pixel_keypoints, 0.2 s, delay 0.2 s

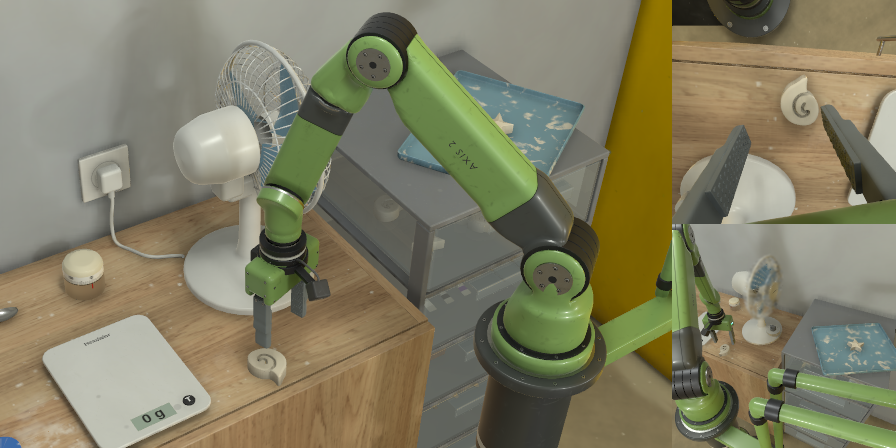R -79 145 1604, -5 77 63, -59 49 -64, 70. Camera 1205, 5 -78 -63

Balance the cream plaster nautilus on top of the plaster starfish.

R431583508449649508410700507
